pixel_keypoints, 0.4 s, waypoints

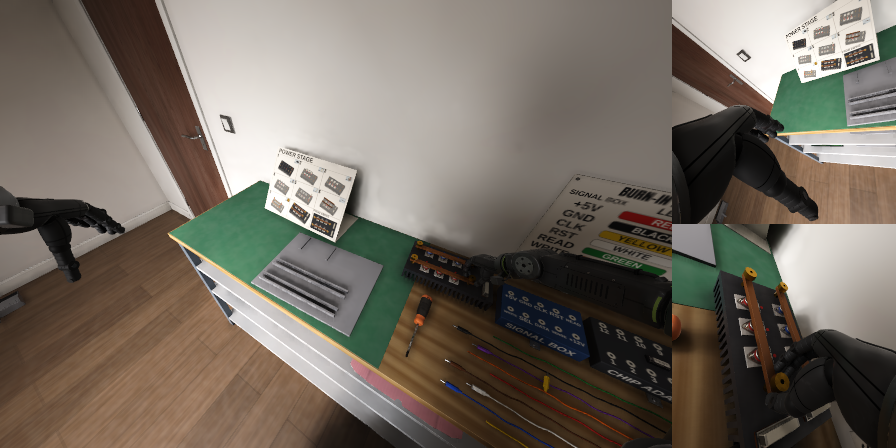R 426 169 698, 1 77 64, -26 -62 74, 25, tips 12 21 105, 20 59 106, 5 58 105, -8 34 53, -18 33 47. L -377 40 352, 0 76 65, 13 64 -75, 81, tips 13 10 103, 18 -89 104, 3 -90 105, -11 -90 102, -24 -88 86. Base. Camera 664, 0 -76 -65

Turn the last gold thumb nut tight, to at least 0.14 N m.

R652539499642581515629575486t500500500i500500499r500500502l500500501 L193436499237575499281505499 B500500500
